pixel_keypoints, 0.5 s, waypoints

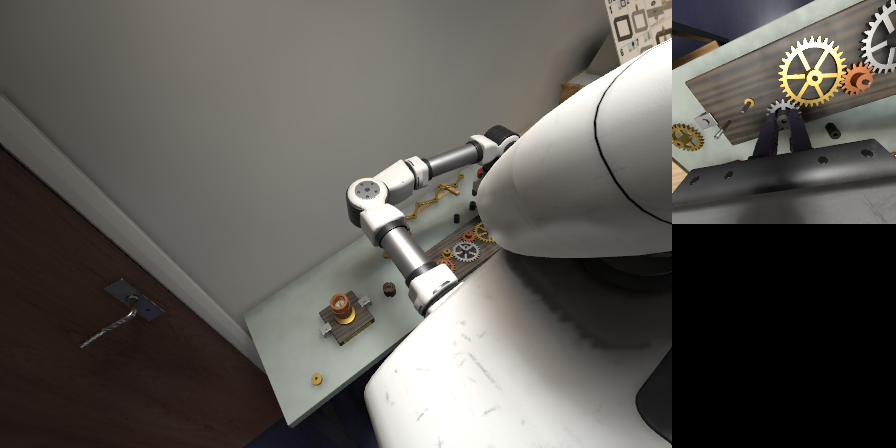R 451 -42 889, 26 69 68, -89 45 -12, 17. Base. Camera 746, -26 -69 -68

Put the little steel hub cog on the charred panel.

R658433509657479507651483509 B500500500
